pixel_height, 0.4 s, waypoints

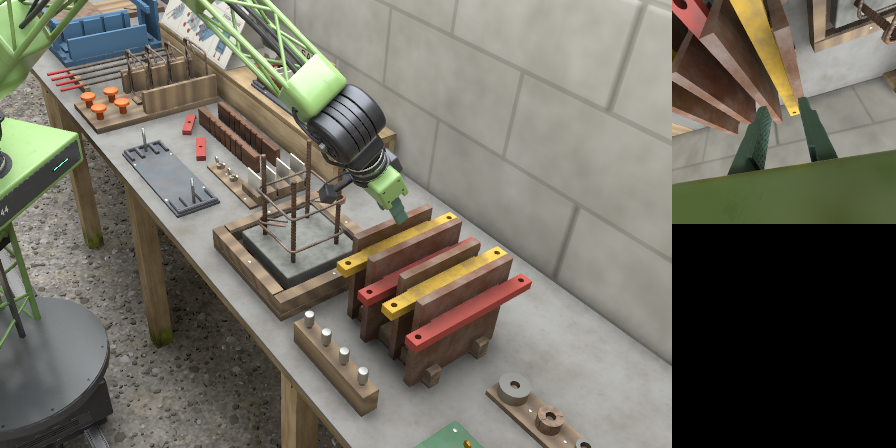R 134 700 953, 40 87 29, -55 -3 84, 36. Base. Camera 950, 3 61 79, 100 -5 0

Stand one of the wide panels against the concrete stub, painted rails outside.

R410230233496494499500 B500500500
